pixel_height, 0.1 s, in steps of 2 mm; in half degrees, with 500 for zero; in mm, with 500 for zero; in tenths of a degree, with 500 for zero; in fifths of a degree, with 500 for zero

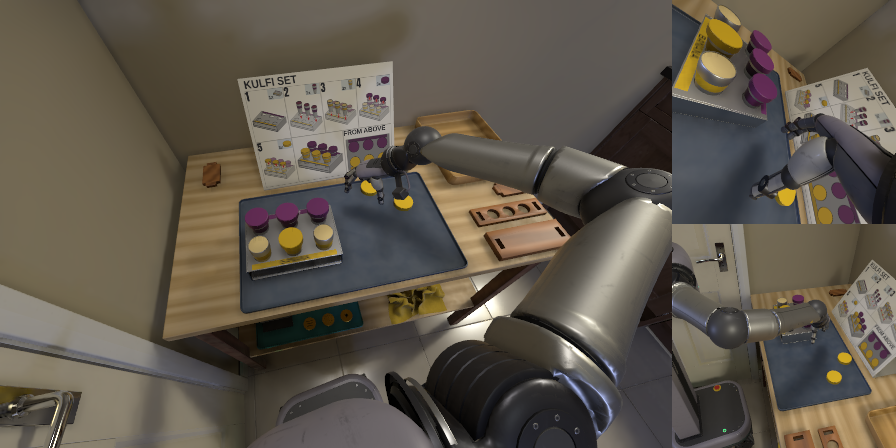R 70 509 444, -1 100 0, -88 -1 47, 76, tips 13 -5 105, 20 84 105, 5 83 105, -9 34 55. Base. Head -19 55. Camera 1425, 0 82 57, 100 0 0

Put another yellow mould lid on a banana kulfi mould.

R383192444500500499499t500500500i500500500m500500500r500500500 E501500
